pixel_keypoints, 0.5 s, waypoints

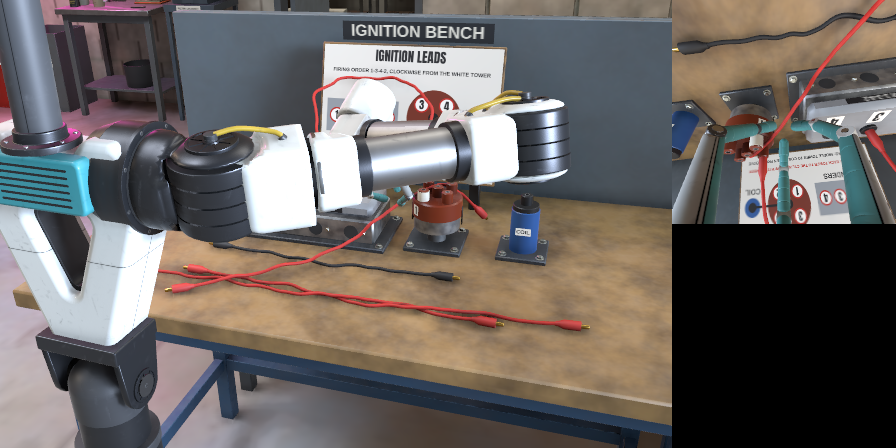R 118 -58 1428, 22 48 85, -60 -62 51, 24, tips 0 -20 198, 16 9 198, -15 9 198. Base. Camera 699, -4 -90 -43

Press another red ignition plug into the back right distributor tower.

R549421521566479519551457521t500497501i503502501m496503502 B500500500
